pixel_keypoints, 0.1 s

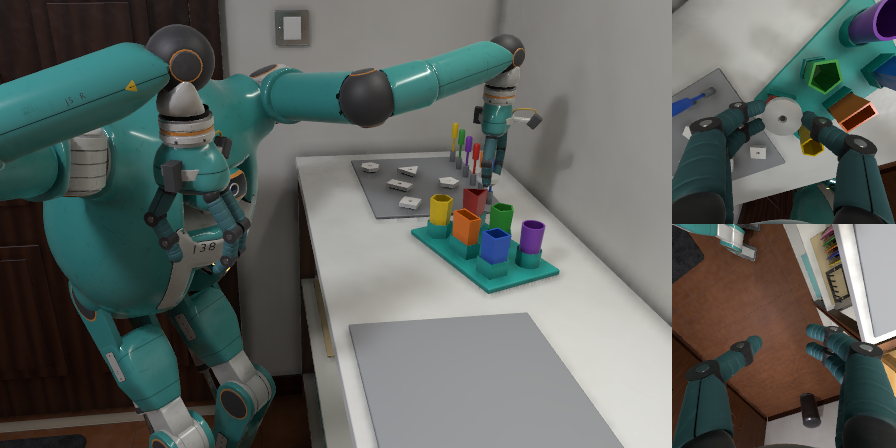R -167 38 754, -1 90 43, 95 14 -27, 48, tips 0 -33 145, 12 32 147, -12 33 146. L 305 -99 1231, -1 90 44, -37 41 -83, 38, tips 0 27 145, 12 -28 146, -12 -28 146. Base. Camera 1434, 1 -90 -44

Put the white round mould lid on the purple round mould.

R354407500t500500500i500500500m500500500 L675344460667441465668429457t500488497i500509498m500509498 B500500500
